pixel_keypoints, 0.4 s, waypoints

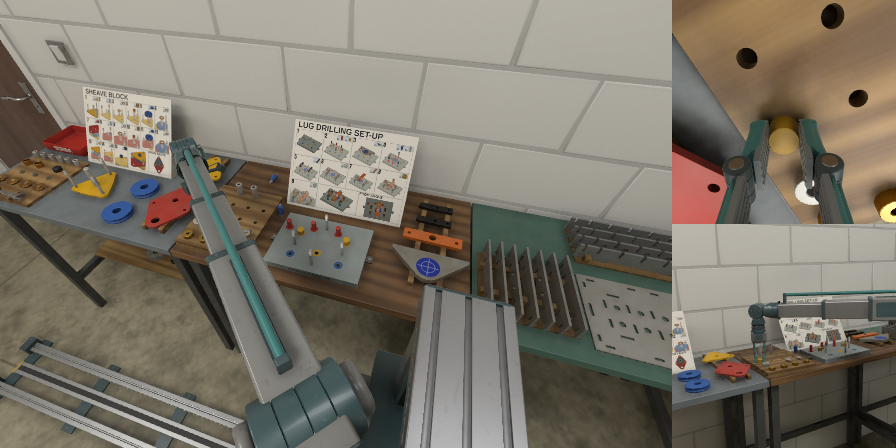R -448 -58 1094, 0 70 72, 77 46 -44, 22. Base. Camera 786, 0 -70 -72

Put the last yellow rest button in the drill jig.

R359426480368465479373471483
